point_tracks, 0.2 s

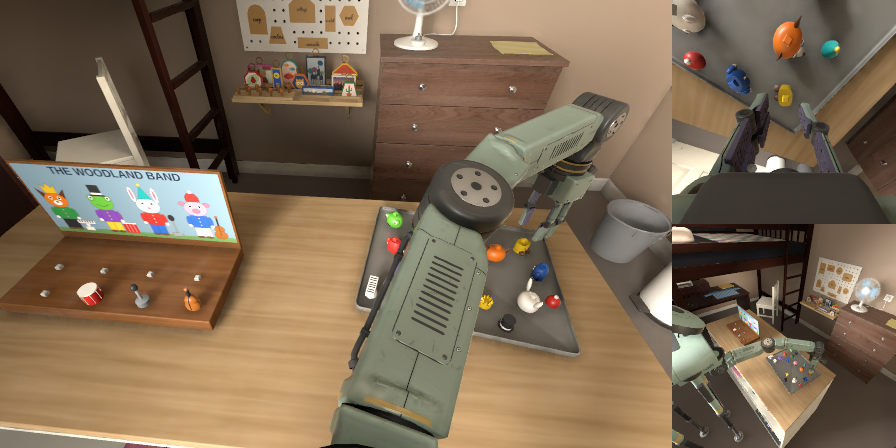R 439 2 714, 0 75 67, -36 -62 69, 39. Base. Head 5 42. Camera 1354, 0 -74 -67
0: (559.0, 178.2, 0.634)
1: (544.5, 232.2, 0.693)
2: (523.6, 215.7, 0.734)
base: (0.000, 0.000, 0.000)
head: (0.086, 0.733)

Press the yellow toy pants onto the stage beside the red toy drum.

0: (557.9, 179.8, 0.637)
1: (543.5, 233.4, 0.696)
2: (522.8, 216.8, 0.737)
head: (0.087, 0.733)
